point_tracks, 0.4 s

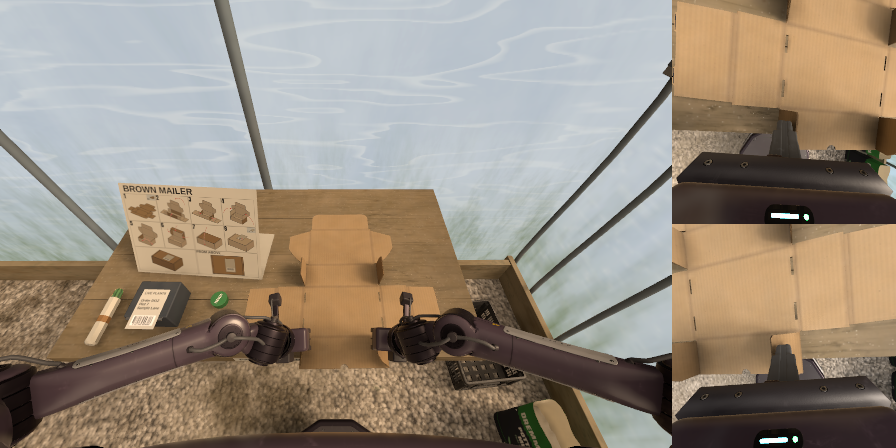R 123 300 716, -17 37 91, 99 11 13, 0. L -101 302 714, 16 37 91, 99 -12 -12, 0. Base. Head 0 49. Camera 1624, 0 -65 -76
0: (399.8, 338.9, 0.606)
1: (378.5, 338.0, 0.714)
2: (385.9, 338.4, 0.717)
10: (280.4, 339.9, 0.605)
11: (299.8, 338.9, 0.713)
12: (292.3, 339.4, 0.716)
base: (0.000, 0.000, 0.000)
head: (0.000, 0.861)

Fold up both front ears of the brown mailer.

0: (399.8, 339.0, 0.606)
1: (378.5, 338.0, 0.715)
2: (385.9, 338.4, 0.717)
10: (280.2, 339.9, 0.604)
11: (299.7, 338.8, 0.713)
12: (292.2, 339.4, 0.715)
